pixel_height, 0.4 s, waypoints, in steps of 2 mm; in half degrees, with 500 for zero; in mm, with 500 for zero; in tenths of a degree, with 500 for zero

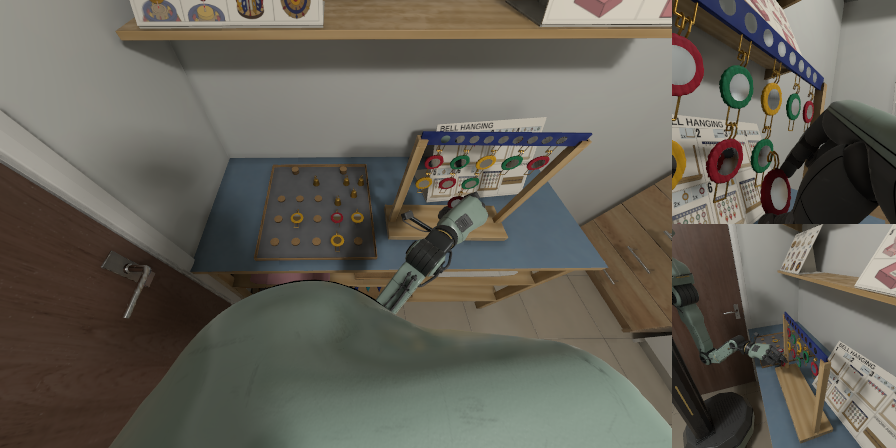R 366 535 416, 34 62 71, 75 -64 19, 28, tips 19 23 148, 20 86 150, 8 54 76, -14 52 67. Base. Camera 1550, 0 84 54, 100 0 0

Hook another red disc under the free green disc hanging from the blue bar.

R487192519528497497485t501512498i501489498m500499501r500500500 B500500500
